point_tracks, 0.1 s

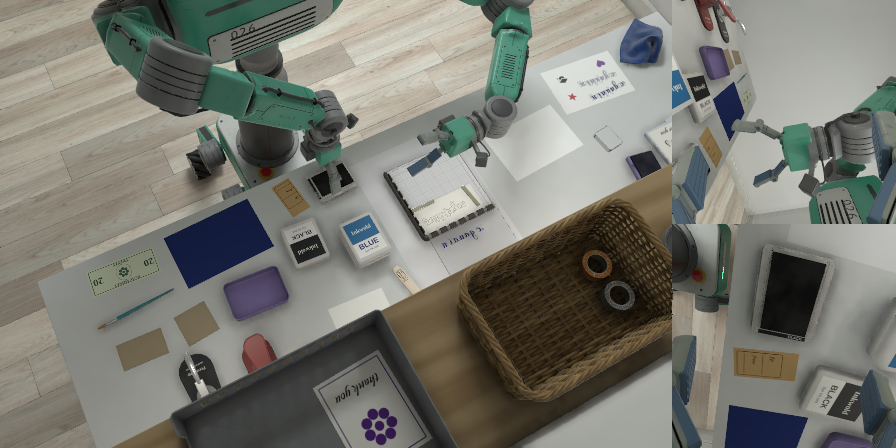R -34 -128 1432, -5 40 92, 49 81 -32, 116. L 166 -141 1334, -87 43 -23, 5 -39 -92, 116. Base. Camera 1368, 4 -40 -92
0: (322.1, 139.4, 1.322)
1: (306.1, 144.0, 1.454)
2: (334.9, 190.4, 1.410)
10: (459.9, 133.9, 1.361)
11: (418.8, 140.1, 1.271)
12: (408.3, 171.5, 1.396)
base: (0.000, 0.000, 0.000)

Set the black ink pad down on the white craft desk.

done
